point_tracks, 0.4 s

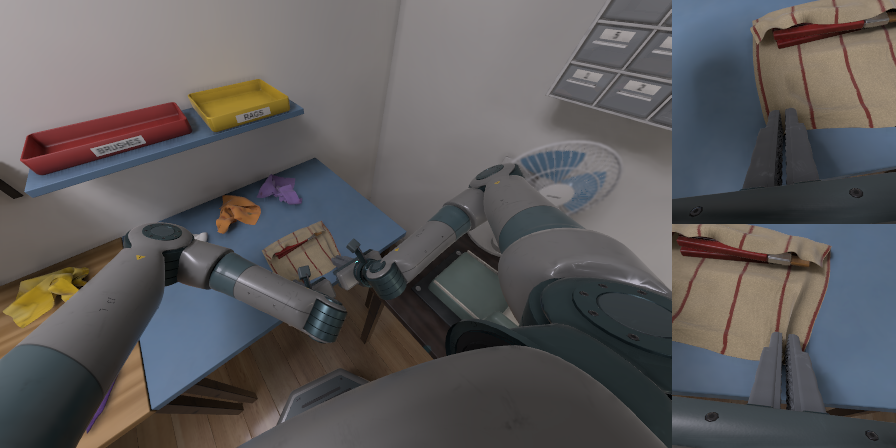R 3 119 731, -41 -1 91, 82 -44 37, 6. L -126 185 675, -41 0 91, 83 -43 37, 5. Base. Head -23 49. Camera 650, 0 -65 -76
0: (354.1, 266.2, 0.622)
1: (332.7, 261.4, 0.727)
2: (339.2, 257.5, 0.736)
10: (304.4, 296.4, 0.565)
11: (296.9, 282.3, 0.679)
12: (289.5, 286.7, 0.670)
base: (0.000, 0.000, 0.000)
head: (-0.395, 0.858)

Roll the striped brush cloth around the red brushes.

0: (353.3, 263.0, 0.615)
1: (332.7, 258.2, 0.721)
2: (337.9, 255.1, 0.728)
10: (302.9, 292.7, 0.557)
11: (294.9, 279.6, 0.670)
12: (288.9, 283.2, 0.663)
base: (0.000, 0.000, -0.001)
